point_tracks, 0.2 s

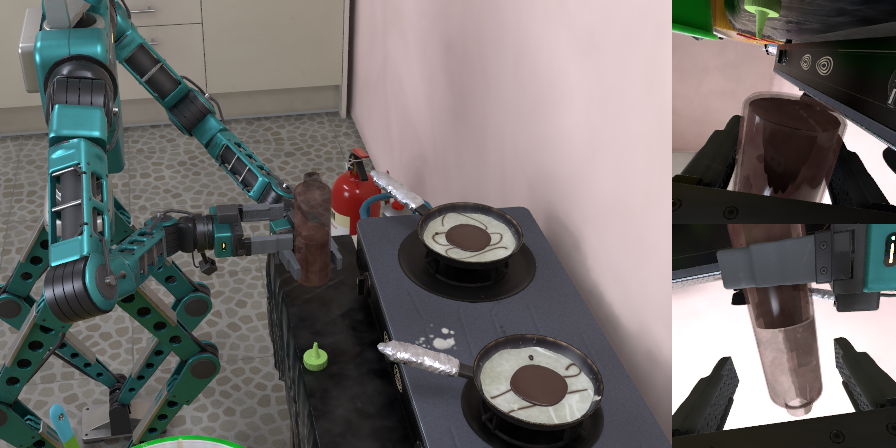R -97 5 1623, 98 -8 20, -21 -54 81, 88. L -35 75 1668, 40 58 -71, 92 -21 34, 71. Camera 1752, 2 -82 -57
0: (212.7, 230.9, 1.599)
1: (285.5, 242.6, 1.579)
2: (275.6, 209.4, 1.667)
10: (291.7, 225.7, 1.753)
11: (338.4, 258.4, 1.683)
12: (292.4, 269.6, 1.652)

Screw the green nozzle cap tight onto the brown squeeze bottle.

0: (206.8, 236.1, 1.585)
1: (280.4, 250.3, 1.571)
2: (269.1, 219.9, 1.662)
10: (291.7, 225.4, 1.752)
11: (336.1, 258.6, 1.681)
12: (294.7, 268.7, 1.653)
